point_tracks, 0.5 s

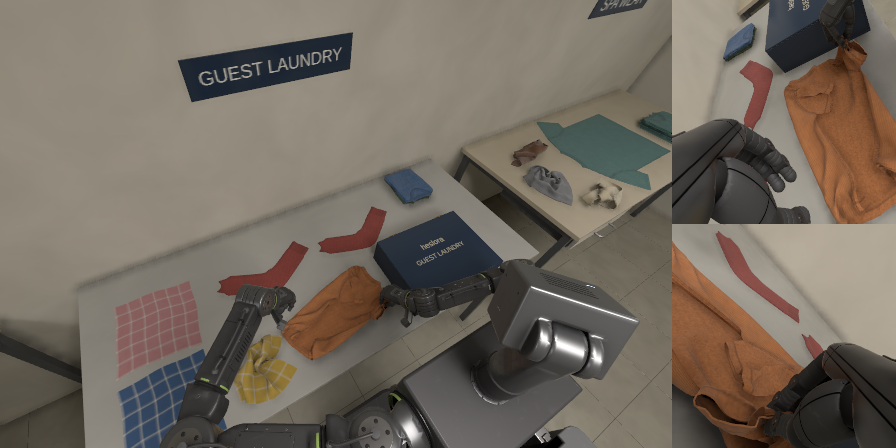R 173 285 1101, -15 56 82, -71 -63 30, 0, tips 13 34 104, 18 44 106, 3 40 106, -11 38 102, -24 40 92. L -151 258 898, -13 72 69, -53 54 -66, 22, tips 13 -22 104, 18 -56 105, 3 -56 105, -11 -57 102, -23 -59 92. Base. Camera 1116, 5 -64 -77
0: (393.1, 289.4, 1.003)
1: (385.0, 304.0, 1.098)
2: (380.8, 300.0, 1.104)
3: (0.013, 0.034, 0.104)
4: (0.018, 0.044, 0.106)
5: (0.003, 0.040, 0.106)
6: (-0.011, 0.038, 0.102)
7: (-0.024, 0.040, 0.092)
10: (284.1, 287.5, 0.816)
11: (279.1, 316.0, 0.884)
12: (288.1, 305.8, 0.912)
13: (0.013, -0.022, 0.104)
14: (0.018, -0.056, 0.105)
15: (0.003, -0.056, 0.105)
16: (-0.011, -0.057, 0.102)
17: (-0.023, -0.059, 0.092)
base: (0.000, 0.000, 0.000)

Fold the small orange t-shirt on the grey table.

0: (371.1, 270.2, 1.034)
1: (372.9, 291.7, 1.112)
2: (368.6, 288.6, 1.123)
3: (0.020, 0.076, 0.072)
4: (0.014, 0.016, 0.090)
5: (0.005, 0.025, 0.096)
6: (-0.011, 0.039, 0.102)
7: (-0.023, 0.040, 0.092)
10: (284.2, 287.7, 0.815)
11: (279.1, 316.1, 0.884)
12: (288.2, 305.8, 0.911)
14: (0.018, -0.057, 0.105)
15: (0.003, -0.057, 0.105)
17: (-0.023, -0.058, 0.092)
